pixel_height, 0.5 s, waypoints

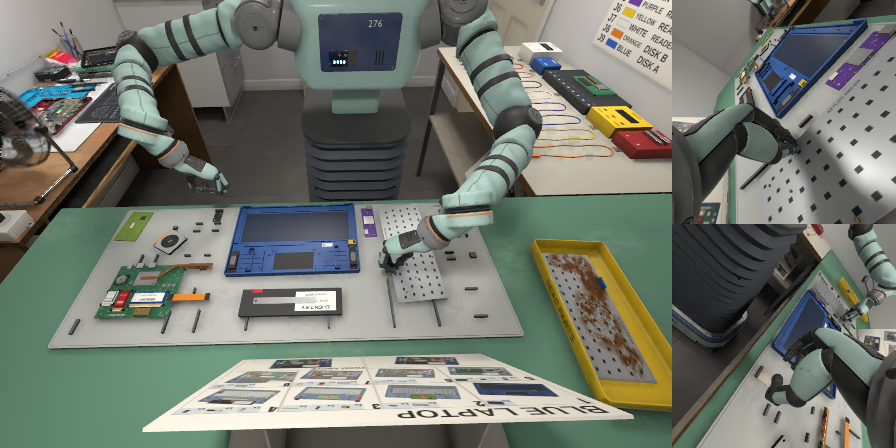R -312 512 576, -14 99 1, 99 14 -4, 13, tips 14 21 91, 14 58 92, 5 36 62. L 116 554 392, -1 100 0, 100 1 2, 0, tips 13 -36 103, 18 -45 106, 3 -45 105. Base. Camera 581, -1 73 68, 100 1 0

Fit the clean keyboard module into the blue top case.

R186200059499546495501t499499500i500501500m500500500 L395258050500499500501t505470481i498523487m501511494 B500500500
